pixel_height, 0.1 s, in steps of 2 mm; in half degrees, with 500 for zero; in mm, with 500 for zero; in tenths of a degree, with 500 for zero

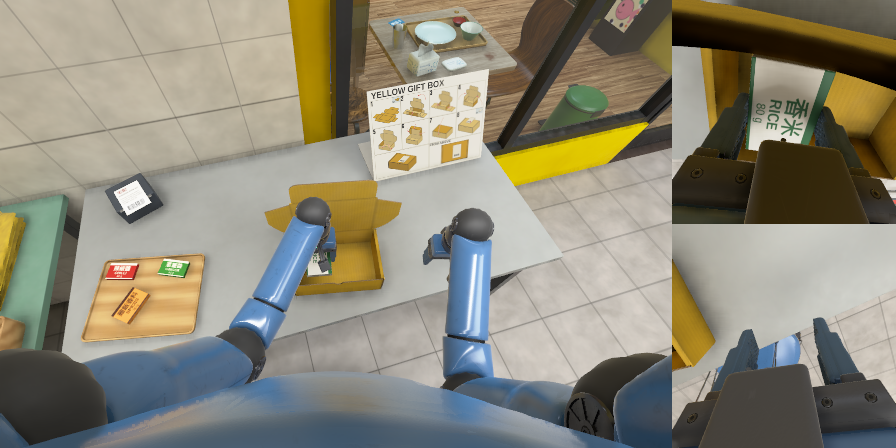R 274 777 357, 0 99 14, 100 0 -1, 60. L -50 818 382, 0 100 0, 100 0 8, 69. Base. Camera 1683, 0 86 51, 100 0 0

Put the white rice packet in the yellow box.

R438258453 L318261415500500500497 B500500500
